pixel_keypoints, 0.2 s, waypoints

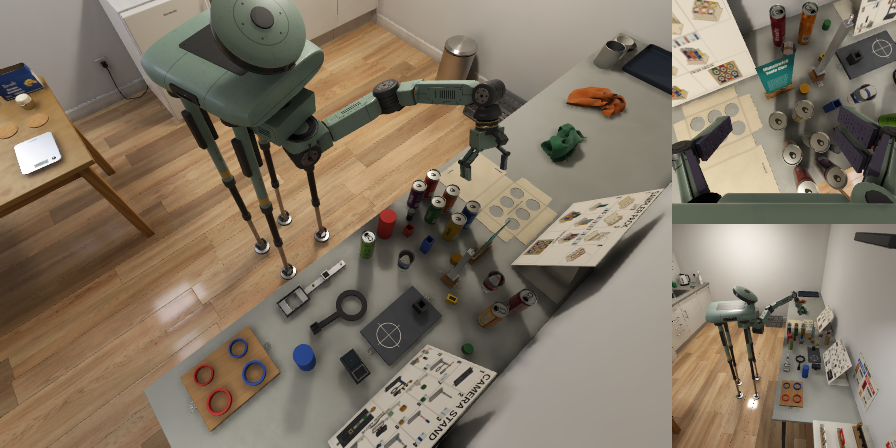R 474 -159 1083, 16 87 47, -96 25 -13, 120. Base. Camera 1167, -1 -50 -87

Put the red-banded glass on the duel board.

R648370501666418501627433501 B539523464
